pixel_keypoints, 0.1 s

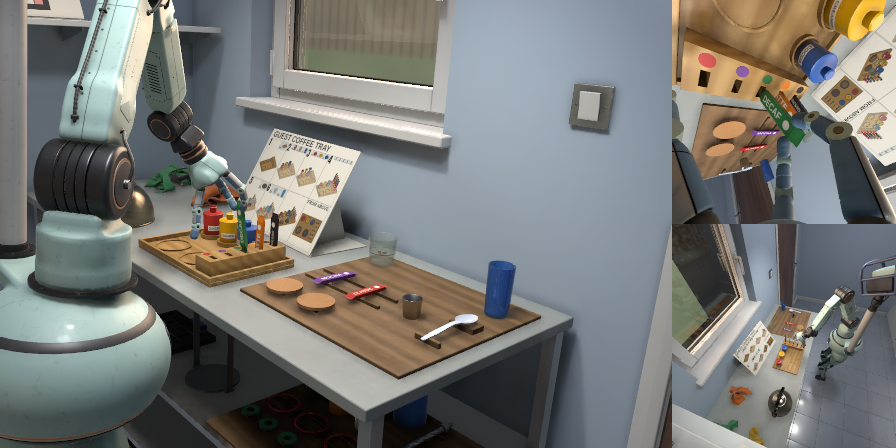R -235 -37 1548, 47 74 48, 62 -66 42, 88, tips 0 -115 124, 18 9 148, -18 10 147. Base. Camera 560, 5 -96 -28

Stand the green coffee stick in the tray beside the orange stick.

R372417494384499500415456496t500500500i499500500m502500499
